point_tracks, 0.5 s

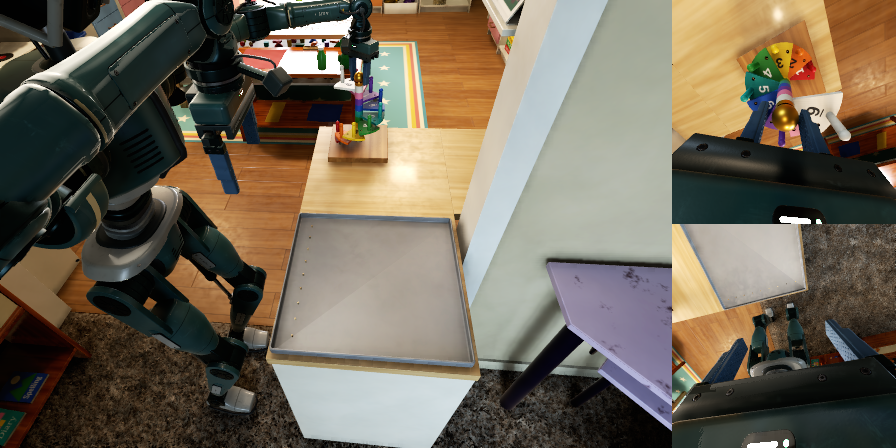R -142 -98 550, 4 68 74, -10 74 -67, 110. L 76 -466 1162, 4 68 73, -73 -48 49, 42. Base. Camera 801, -4 -68 -74
0: (219.2, 82.2, 0.462)
1: (252.0, 133.9, 0.594)
2: (228.5, 187.1, 0.506)
10: (359.0, 38.1, 1.075)
11: (351.4, 74.8, 1.178)
12: (366.1, 80.4, 1.147)
base: (0.000, 0.000, 0.000)

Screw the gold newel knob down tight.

0: (219.1, 82.2, 0.462)
1: (251.9, 133.9, 0.594)
2: (228.4, 187.1, 0.506)
10: (359.0, 37.9, 1.075)
11: (349.4, 79.1, 1.157)
12: (367.7, 75.8, 1.168)
